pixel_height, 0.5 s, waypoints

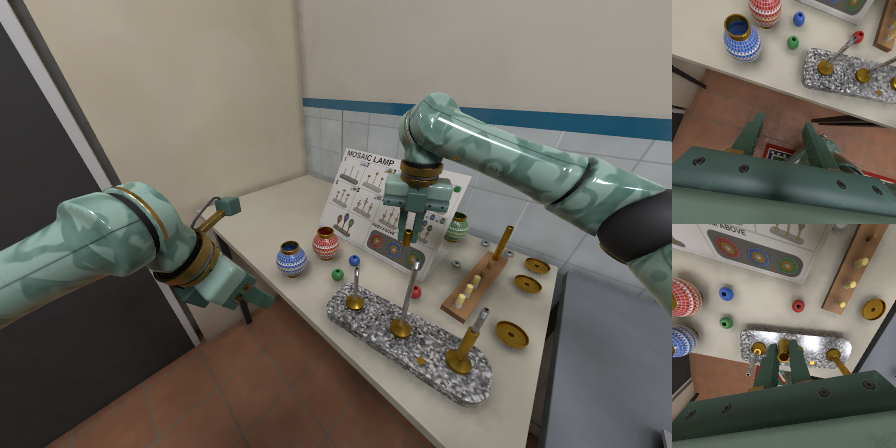R 148 265 380, 1 100 0, 96 -1 -29, 15. L -139 300 263, 31 87 38, 78 -1 -62, 54. Base. Head -8 32. Camera 461, 0 53 85, 100 0 0

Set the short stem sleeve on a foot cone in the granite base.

R355258177500500501485 L254290161 B500500500
